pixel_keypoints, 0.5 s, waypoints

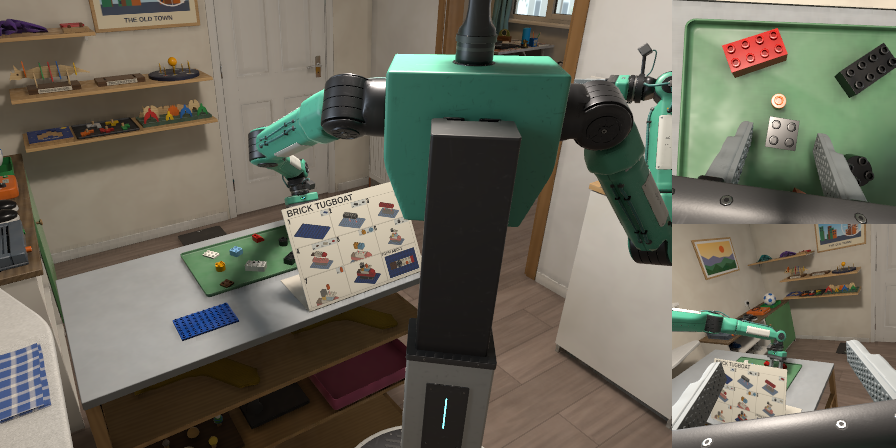R 620 -355 1336, -86 -16 48, 50 -38 77, 110. L -101 16 1808, 19 98 1, -93 18 -32, 56. Base. Camera 1700, -1 -89 -46

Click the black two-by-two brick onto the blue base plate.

R789297500733301500740288500 L465468505461522504481516505 B500500500
